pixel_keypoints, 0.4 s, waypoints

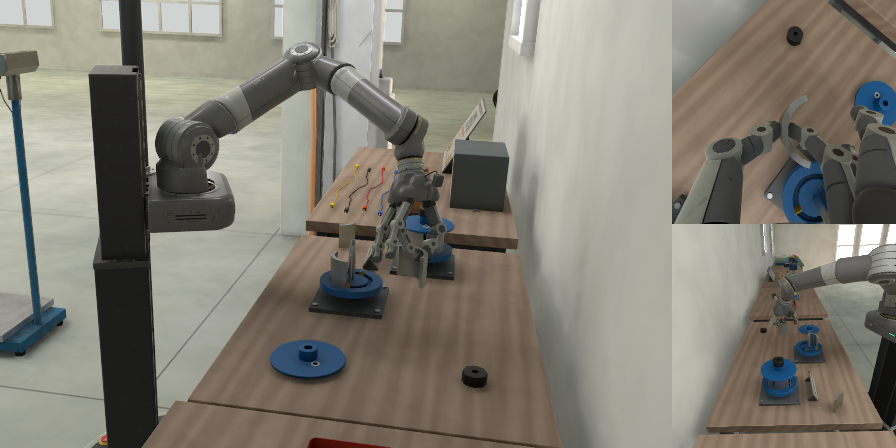R 187 58 1532, 10 98 -16, -90 2 -45, 2, tips 0 -14 175, 30 96 176, 0 11 178, -30 95 176. Base. Camera 1508, 4 -95 -31

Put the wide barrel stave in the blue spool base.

R573439519568517515562515521t500518492i500499500m500473486r500499500 B500500500
